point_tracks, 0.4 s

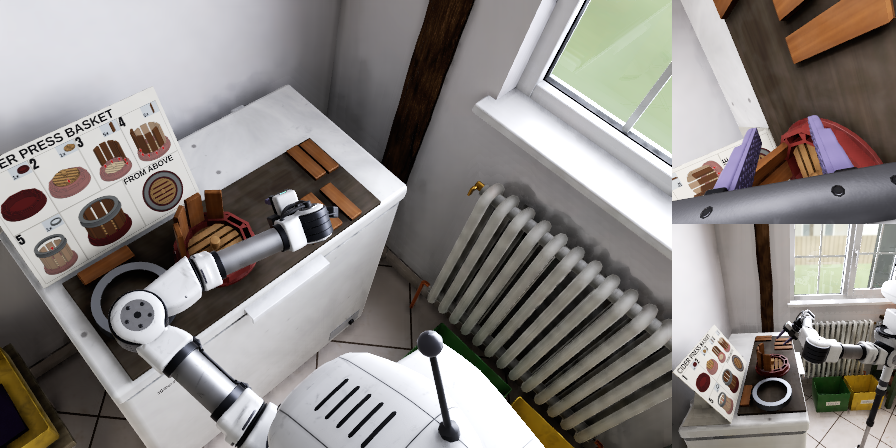R -141 -25 1280, -44 -11 89, 31 91 26, 50. Base. Camera 1167, 11 -57 -82
0: (293.0, 217.2, 1.172)
1: (268.7, 198.1, 1.270)
2: (279.0, 225.9, 1.289)
base: (0.000, 0.000, 0.000)

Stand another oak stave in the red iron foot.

0: (328.3, 231.9, 1.210)
1: (289.7, 217.7, 1.290)
2: (313.4, 227.0, 1.329)
